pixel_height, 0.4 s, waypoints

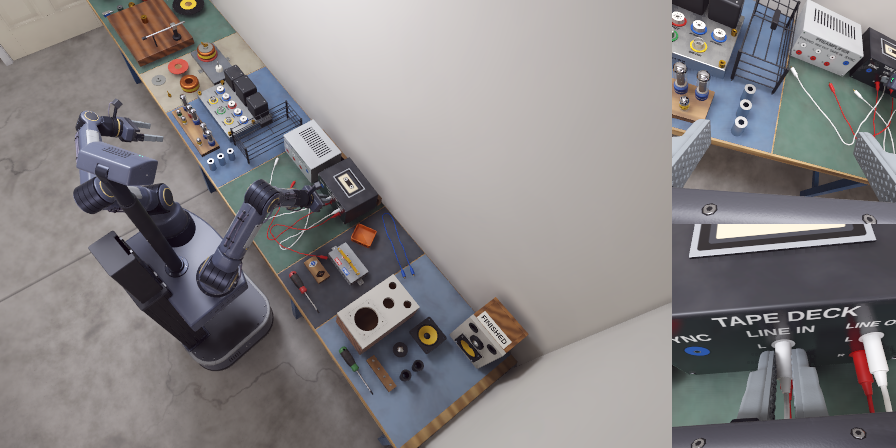R 30 1698 969, 62 68 39, 54 0 -84, 11. L -627 1391 1065, 71 61 35, 62 -31 -73, 110. Base. Camera 1779, 4 89 45, 100 -4 0

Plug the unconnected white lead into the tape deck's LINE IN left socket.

R325198081500500500514 L152131388500500500500 B500500500
